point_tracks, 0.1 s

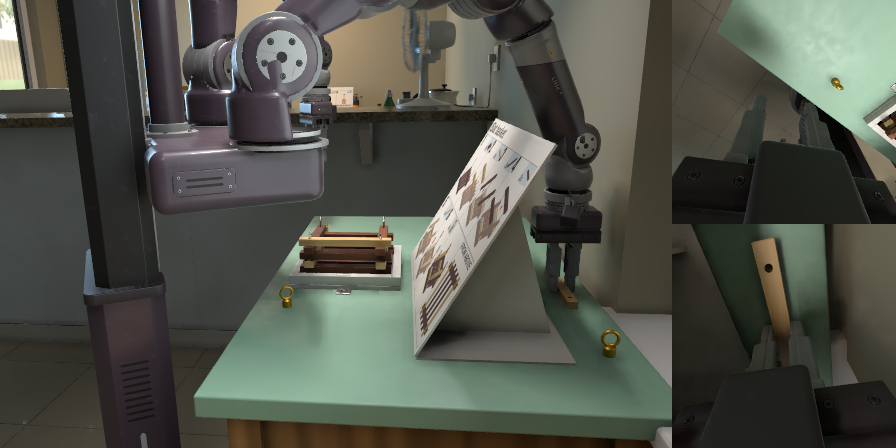R 362 94 902, 3 97 25, 99 0 -14, 15. L -44 -157 1294, 2 97 24, 35 22 -91, 36. Base. Camera 338, -2 -97 -25
0: (565.3, 209.1, 0.872)
1: (548.7, 281.6, 0.904)
2: (571.4, 282.0, 0.899)
10: (314.6, 101.7, 1.265)
11: (319.8, 156.3, 1.268)
12: (312.1, 153.7, 1.319)
base: (0.000, 0.000, 0.000)

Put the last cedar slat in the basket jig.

0: (565.2, 207.9, 0.871)
1: (553.5, 280.5, 0.902)
2: (566.5, 280.8, 0.900)
10: (314.6, 101.7, 1.265)
11: (319.9, 156.3, 1.268)
12: (312.1, 153.7, 1.319)
